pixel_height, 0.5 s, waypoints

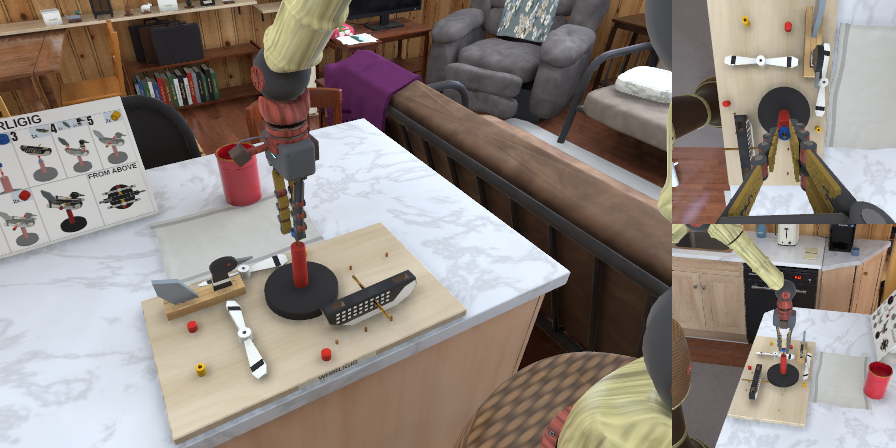R -81 503 660, 0 100 1, -50 0 87, 17. Base. Camera 692, -1 60 80, 100 2 0

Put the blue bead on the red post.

R295230178500500500483 B500500500
